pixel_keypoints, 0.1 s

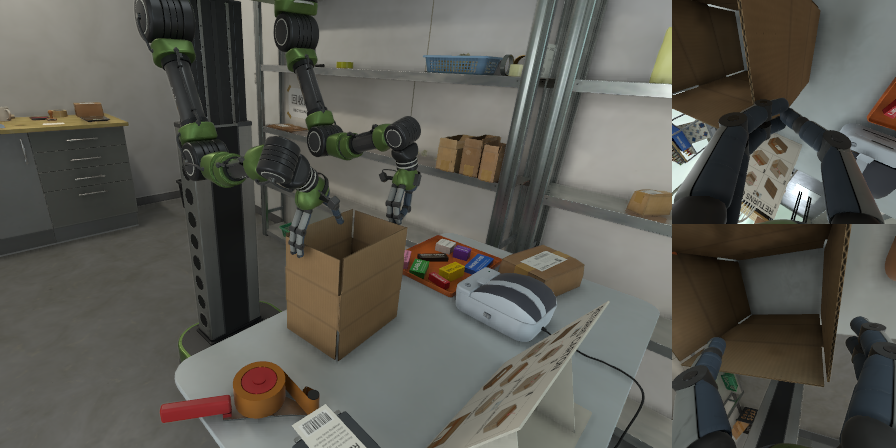R -39 25 910, 12 83 55, -66 48 -58, 126, tips 0 -76 144, 12 77 144, -12 77 144. L 170 -13 1053, -23 97 0, 63 15 76, 0, tips 0 5 145, 12 -4 147, -12 -4 146. Base. Camera 666, 4 -92 -39

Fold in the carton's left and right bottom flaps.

R479456517505497515465542517t500494498i500503499m500505499 L566437496558501496554499496t500498500i500502499m500501500 B500500500
